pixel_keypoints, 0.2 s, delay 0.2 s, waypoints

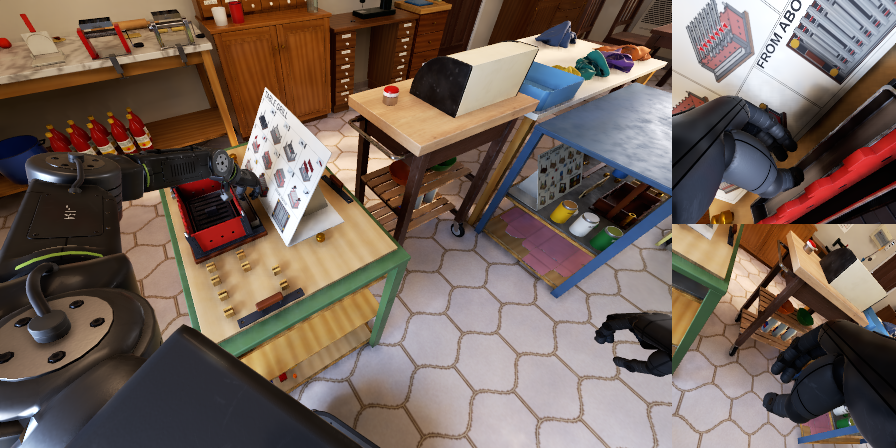R 414 187 404, -1 57 82, -10 -81 57, 18, tips 13 24 104, 20 55 106, 6 55 106, -8 34 55, -18 33 49. L -271 -83 835, -31 51 81, -78 35 -51, 14, tips 12 -26 104, 20 -54 105, 5 -52 105, -8 -34 53, -18 -33 48. Base. Head 29 49. Camera 641, 0 -66 -75

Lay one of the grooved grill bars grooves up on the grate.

R860654501783703504768667498t500500500i501499500m500499500r500500499l501500499 L420401387412448403421444399t500501500i500501500m500500500r500500502l501500502 B501500500
